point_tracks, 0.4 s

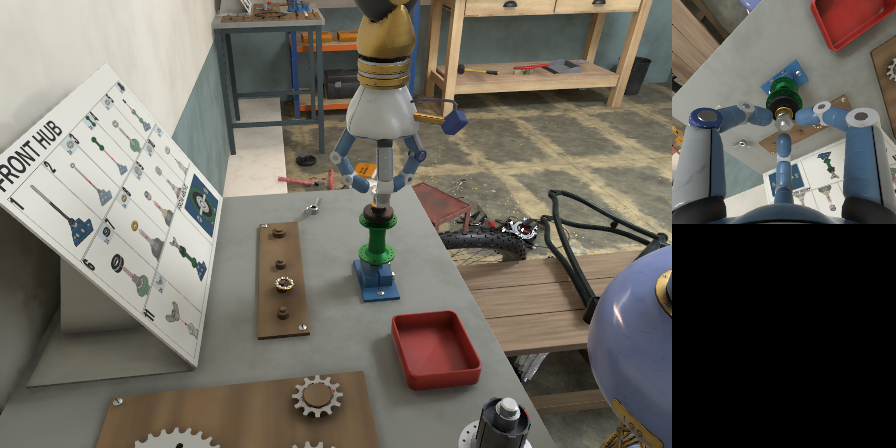R 57 -38 643, 1 85 53, -86 28 -43, 29, tips 0 -22 132, 19 11 132, -20 11 133. Base. Camera 451, -1 -85 -53
0: (381.4, 105.7, 0.580)
1: (392.9, 189.4, 0.653)
2: (362.8, 198.9, 0.632)
3: (0.000, -0.022, 0.132)
4: (0.019, 0.011, 0.132)
5: (-0.020, 0.011, 0.133)
base: (0.000, 0.000, 0.000)

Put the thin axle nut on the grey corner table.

0: (381.4, 105.1, 0.579)
1: (389.1, 189.3, 0.652)
2: (366.8, 197.9, 0.633)
3: (0.000, -0.017, 0.132)
4: (0.015, 0.008, 0.132)
5: (-0.016, 0.009, 0.133)
